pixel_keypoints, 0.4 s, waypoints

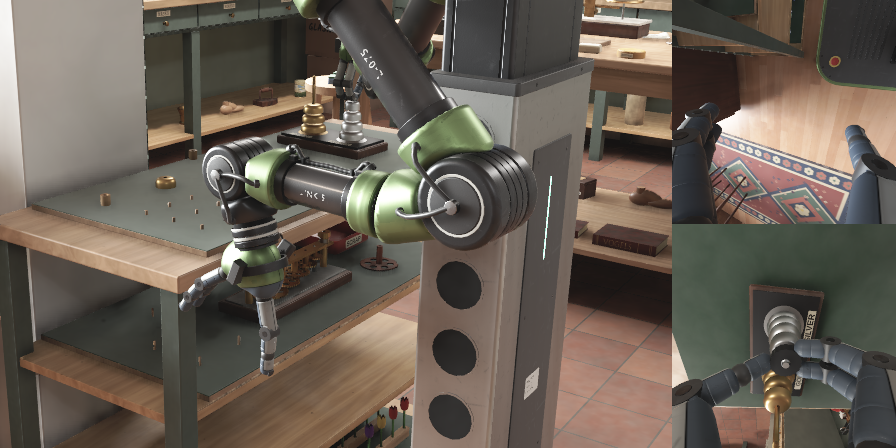R 38 -275 2243, -3 95 30, -43 25 -86, 19, tips 0 -19 128, 12 18 130, -12 18 130. L -145 146 1381, -34 80 50, 73 56 -39, 126, tips 0 75 145, 12 -74 147, -12 -74 147. Base. Camera 565, 3 -95 -31

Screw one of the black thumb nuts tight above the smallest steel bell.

R518232499522313492511313508t500504499i500496498m500496499 L419556500431707500357612500 B500500500
